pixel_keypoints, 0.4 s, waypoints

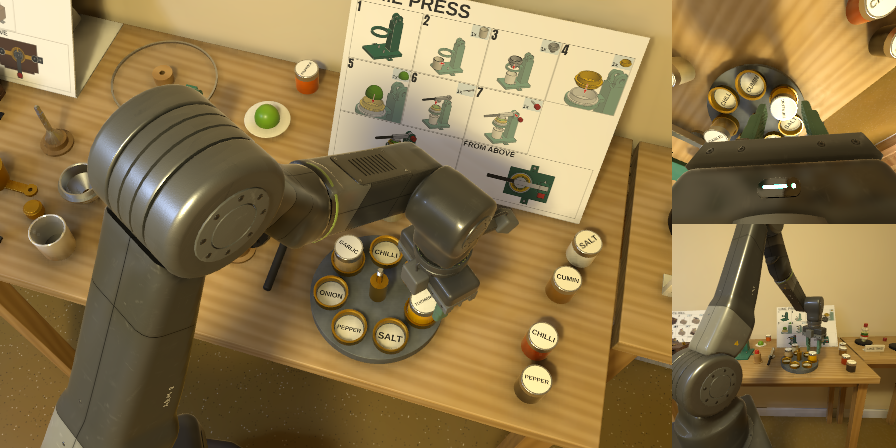R 128 98 952, 0 49 87, 50 75 -43, 49. Base. Camera 957, 0 -50 -87

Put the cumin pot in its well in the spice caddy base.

R659508467623539474658609468 B500500500
